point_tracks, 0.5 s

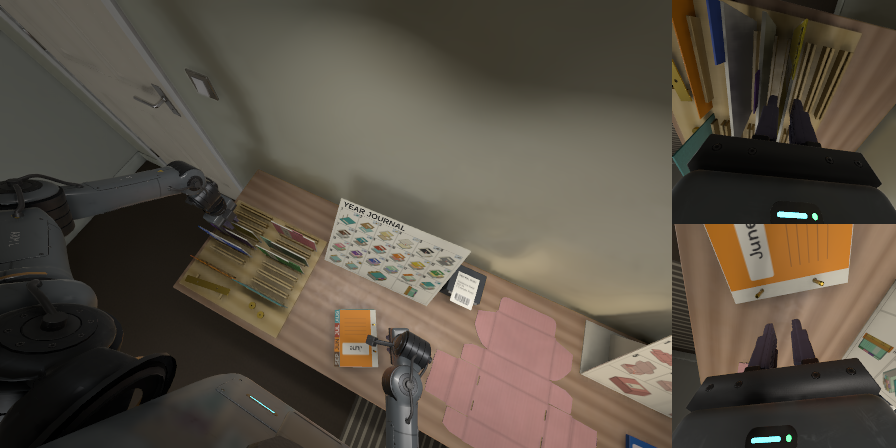R 177 382 798, -4 37 93, 1 -93 37, 24. L -381 -6 915, 0 38 93, 45 -83 34, 20. Base. Head 29 68. Camera 982, 0 -37 -93
0: (401.1, 345.9, 0.687)
1: (391.0, 350.2, 0.790)
2: (390.0, 335.1, 0.806)
10: (216.2, 207.1, 0.803)
11: (233.9, 216.9, 0.921)
12: (227.5, 225.9, 0.908)
base: (0.000, 0.000, 0.000)
head: (0.499, 1.190)

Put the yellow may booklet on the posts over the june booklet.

0: (401.2, 345.8, 0.687)
1: (391.0, 350.2, 0.790)
2: (390.0, 335.1, 0.806)
10: (222.2, 213.0, 0.843)
11: (238.4, 221.6, 0.961)
12: (232.4, 230.3, 0.948)
